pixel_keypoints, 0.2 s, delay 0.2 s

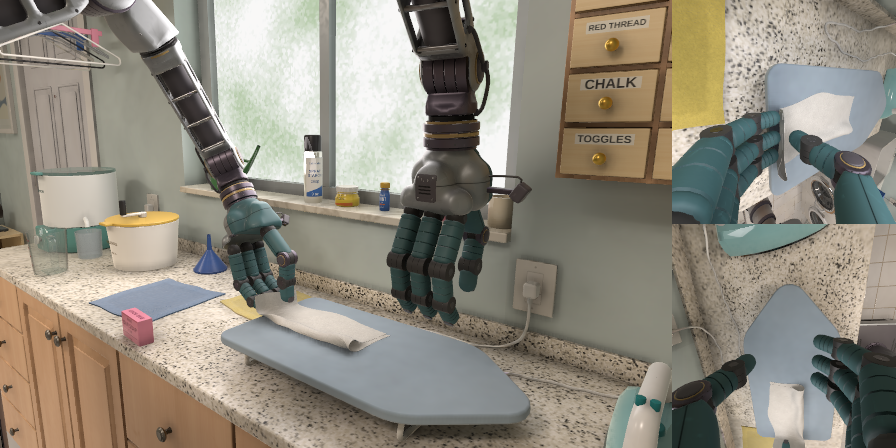R 187 108 785, 5 96 26, -67 23 -71, 97, tips 0 -64 232, 37 61 235, 0 61 235, -37 61 235. L -130 162 1096, 40 90 -16, 65 -41 -64, 13, tips 0 23 231, 37 -19 234, 0 -18 234, -37 -22 234. Camera 485, 0 -98 -20

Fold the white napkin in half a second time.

R612491500629578502592614498t500499500i500500500m500500500r500500500 L423533500445601504441605496t500493500i500508500m500508500r500506500
